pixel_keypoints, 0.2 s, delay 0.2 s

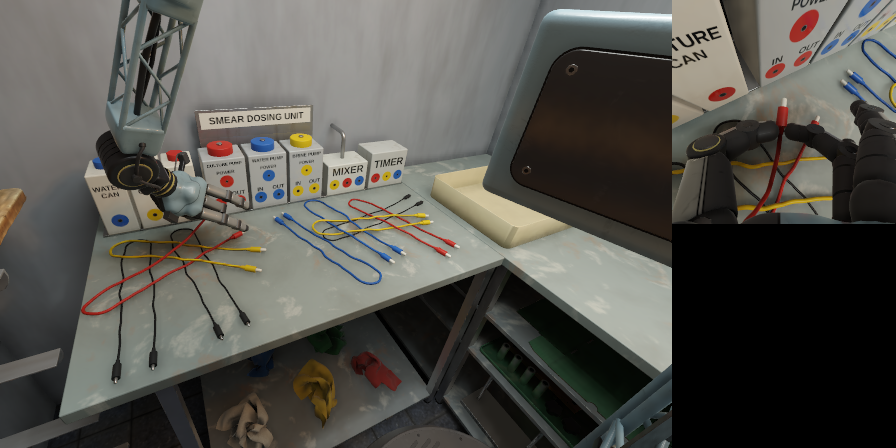R -332 -21 818, 14 34 93, 99 0 -15, 6, tips 0 -19 160, 30 95 176, 0 11 160, -30 97 175. Camera 1332, 7 -82 -56

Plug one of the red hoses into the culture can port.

R343465500355492496363489506t500527480i500499500m500463469r500498501
